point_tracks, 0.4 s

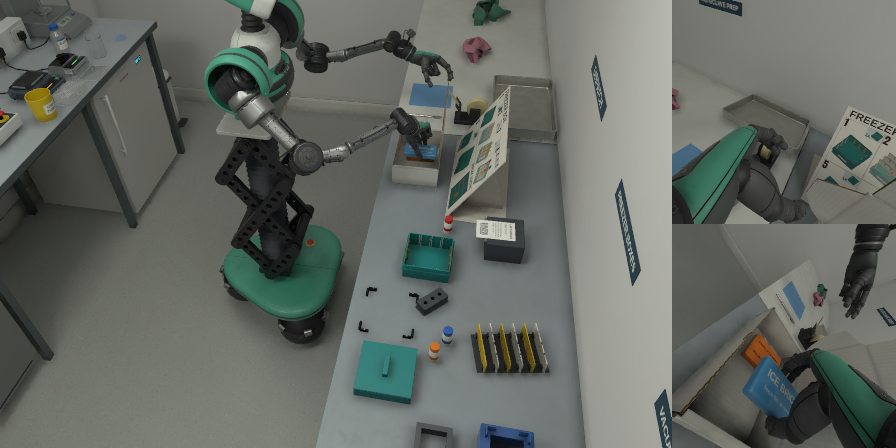R 294 -257 1981, 41 70 58, 21 -70 69, 55, tips 16 13 124, 23 83 125, 6 82 125, -10 43 56, -22 42 51. L 377 -521 2081, 41 91 -4, -86 38 -34, 73, tips 15 -3 124, 24 -90 126, 6 -91 125, -10 -40 66, -21 -40 59. Base. Camera 1329, -4 -71 -70
0: (408.7, 120.6, 1.911)
1: (419.2, 155.2, 1.956)
2: (421.5, 142.1, 2.007)
3: (0.016, 0.013, 0.124)
4: (0.023, 0.083, 0.125)
5: (0.006, 0.082, 0.125)
6: (-0.010, 0.043, 0.056)
7: (-0.022, 0.042, 0.051)
10: (425.3, 49.4, 2.086)
11: (428.8, 82.9, 2.065)
12: (449.3, 75.4, 2.097)
13: (0.015, -0.003, 0.124)
14: (0.024, -0.090, 0.126)
15: (0.006, -0.091, 0.125)
16: (-0.010, -0.040, 0.066)
17: (-0.021, -0.040, 0.059)
base: (0.000, 0.000, 0.000)

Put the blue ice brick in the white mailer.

0: (407.3, 130.7, 1.941)
1: (418.2, 163.2, 1.990)
2: (419.9, 152.5, 2.032)
3: (0.016, 0.035, 0.120)
4: (0.023, 0.072, 0.124)
5: (0.006, 0.069, 0.122)
6: (-0.010, 0.043, 0.055)
7: (-0.021, 0.042, 0.051)
10: (425.3, 49.4, 2.086)
11: (428.8, 82.9, 2.066)
12: (449.3, 75.4, 2.097)
13: (0.015, -0.002, 0.125)
16: (-0.010, -0.041, 0.066)
